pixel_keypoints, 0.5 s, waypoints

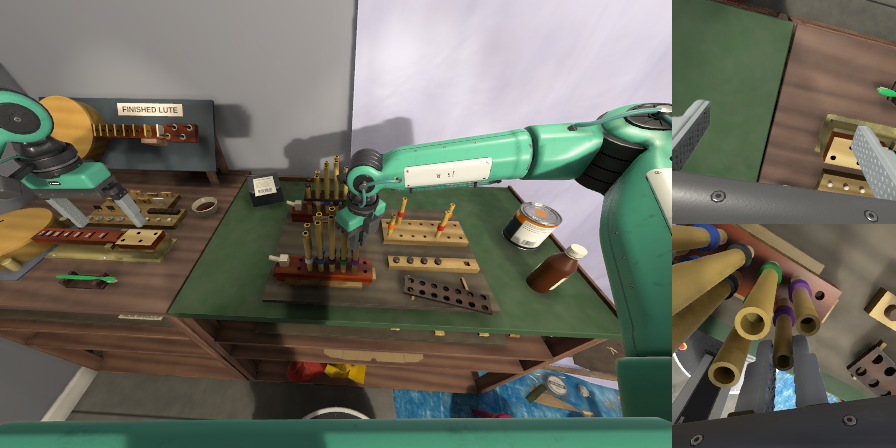R 55 49 583, -1 71 70, 79 -42 44, 14. L -468 -8 469, 0 72 70, -100 0 0, 110. Base. Camera 1522, 0 -72 -70

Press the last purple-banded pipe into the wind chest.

R523473502513533495527520506 L226416499243493499306492499 B500500501
